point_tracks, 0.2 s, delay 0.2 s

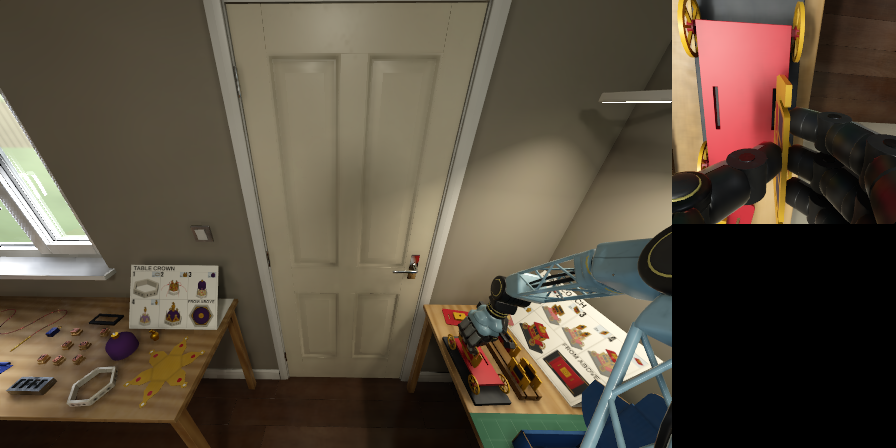R 517 444 840, -10 85 52, -99 -7 -7, 0, tips 0 -12 175, 30 9 178, 0 9 178, -30 10 178. Base. Camera 940, 0 -88 -47
0: (487.1, 321.5, 0.778)
1: (475.2, 341.4, 0.841)
2: (470.2, 341.2, 0.840)
3: (0.000, -0.012, 0.175)
4: (0.030, 0.009, 0.178)
5: (0.000, 0.009, 0.178)
6: (-0.030, 0.010, 0.178)
base: (0.000, 0.000, 0.000)

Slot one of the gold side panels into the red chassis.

0: (486.8, 322.8, 0.780)
1: (475.0, 342.6, 0.843)
2: (470.0, 342.4, 0.842)
3: (0.000, 0.012, 0.162)
4: (0.030, -0.003, 0.172)
5: (0.000, -0.003, 0.172)
6: (-0.030, -0.003, 0.172)
